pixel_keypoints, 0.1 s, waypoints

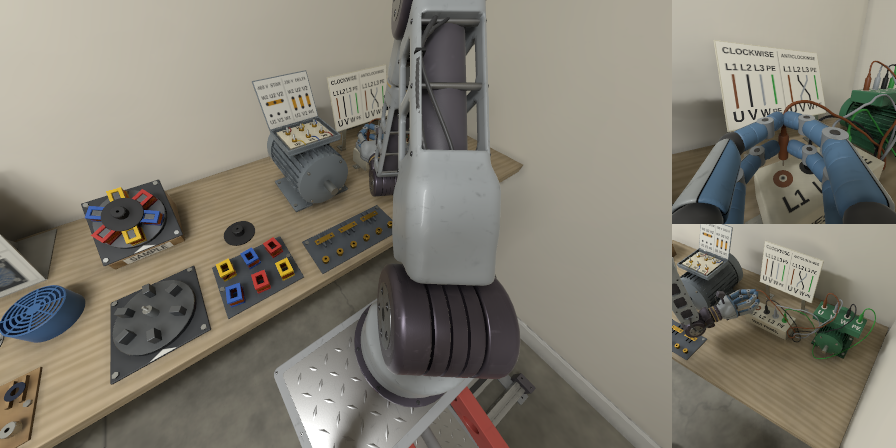R 113 -314 770, -9 -79 60, 100 -9 3, 0, tips 18 -6 147, 18 6 147, -18 10 146, -18 -13 146. Base. Camera 525, 0 -63 -78

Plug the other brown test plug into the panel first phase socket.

R537402522528371520534370520t500512494i500482491m500486494r500515494 B500500500
